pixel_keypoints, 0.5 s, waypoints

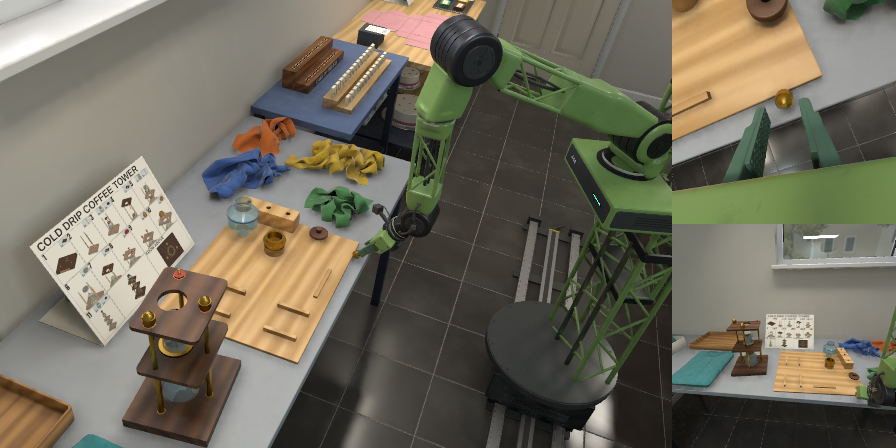R 82 77 1755, -59 41 69, 49 -51 71, 36. Base. Camera 1189, 10 -77 -63

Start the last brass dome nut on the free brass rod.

R545521515515552515524537514
